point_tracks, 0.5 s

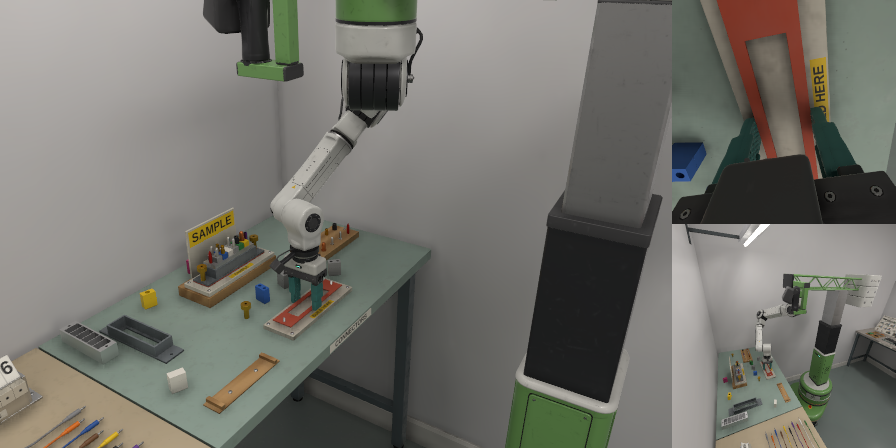R -74 189 1437, 1 91 42, 84 22 -49, 53. Base. Camera 1614, -1 -90 -43
0: (303.8, 256.6, 1.386)
1: (293.3, 295.0, 1.455)
2: (317.4, 303.6, 1.418)
base: (0.000, 0.000, 0.000)

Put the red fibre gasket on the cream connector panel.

0: (303.7, 258.1, 1.388)
1: (293.8, 296.5, 1.456)
2: (316.9, 304.8, 1.421)
